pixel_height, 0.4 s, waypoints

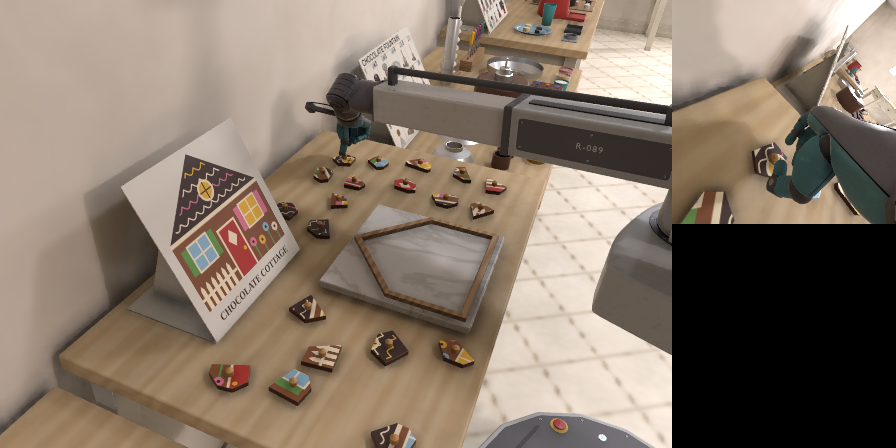R 52 687 1382, 0 100 0, 26 0 97, 10, tips 17 27 104, 18 68 105, 6 36 87, -9 32 78, -18 33 70. Base. Camera 721, 2 55 83, 100 -4 0

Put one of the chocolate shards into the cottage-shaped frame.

R345159008500500500492t500505500i501491499m500500500r500500500l501500500
